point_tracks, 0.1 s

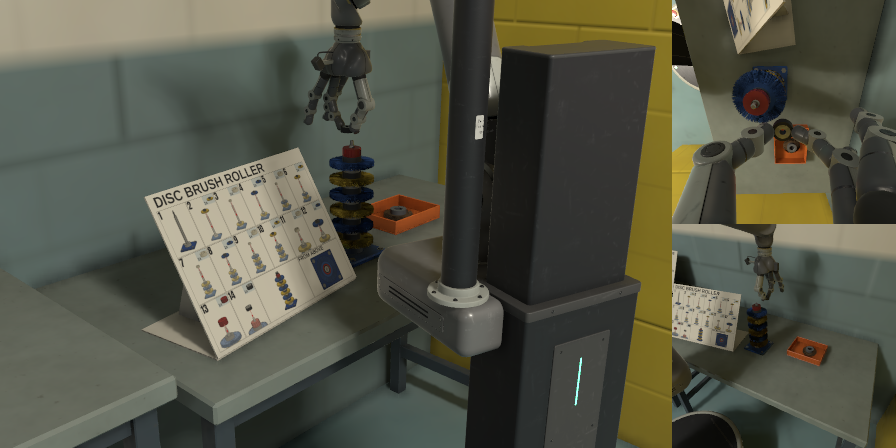R 24 -229 1692, 0 94 35, -68 -26 69, 23, tips 0 -26 175, 30 95 176, 0 20 178, -30 97 176. Base. Camera 651, 0 -94 -34
0: (346.2, 66.1, 1.651)
1: (352.4, 122.0, 1.678)
2: (339.1, 118.9, 1.707)
3: (0.000, -0.026, 0.175)
4: (0.030, 0.095, 0.176)
5: (0.000, 0.020, 0.178)
6: (-0.030, 0.097, 0.176)
base: (0.000, 0.000, 0.000)

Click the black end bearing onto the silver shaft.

0: (349.9, 65.7, 1.614)
1: (354.1, 122.4, 1.645)
2: (345.2, 120.4, 1.664)
3: (0.000, -0.018, 0.173)
5: (0.000, 0.010, 0.174)
